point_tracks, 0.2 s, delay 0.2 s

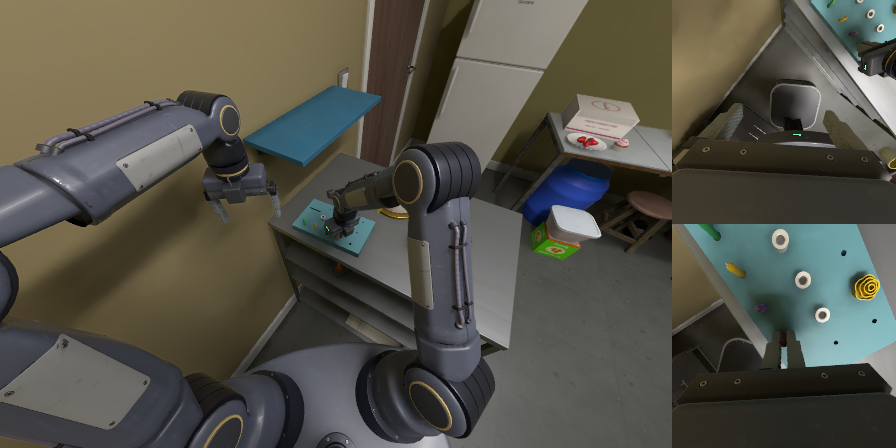R 9 42 806, -11 49 86, 83 -43 36, 7. L -197 -23 521, 0 64 77, 99 -10 9, 110. Base. Camera 694, 0 -64 -77
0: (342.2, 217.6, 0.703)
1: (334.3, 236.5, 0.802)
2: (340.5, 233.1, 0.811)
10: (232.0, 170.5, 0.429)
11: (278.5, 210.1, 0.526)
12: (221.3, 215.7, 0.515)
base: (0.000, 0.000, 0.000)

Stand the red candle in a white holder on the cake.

0: (342.3, 214.9, 0.693)
1: (335.1, 233.9, 0.793)
2: (339.8, 231.3, 0.800)
10: (232.1, 170.4, 0.429)
11: (278.6, 210.1, 0.526)
12: (221.3, 215.7, 0.515)
